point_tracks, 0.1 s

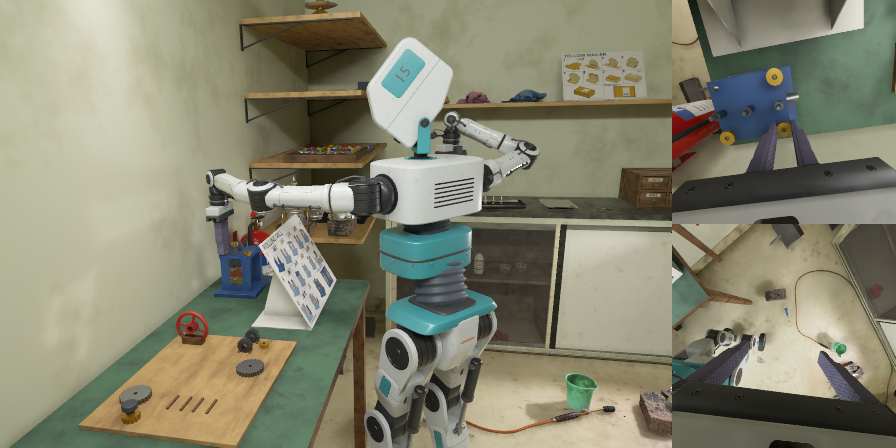R 451 -152 1887, 2 97 24, 81 -16 56, 128. L -403 92 1701, 2 97 24, -20 24 -95, 26. Base. Camera 659, -2 -97 -24
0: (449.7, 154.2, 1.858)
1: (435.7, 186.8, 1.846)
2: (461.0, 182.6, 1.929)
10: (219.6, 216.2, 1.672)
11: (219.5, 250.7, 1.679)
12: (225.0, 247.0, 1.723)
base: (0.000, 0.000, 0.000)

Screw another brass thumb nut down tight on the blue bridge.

10: (219.6, 216.2, 1.672)
11: (220.3, 249.5, 1.693)
12: (224.3, 248.0, 1.709)
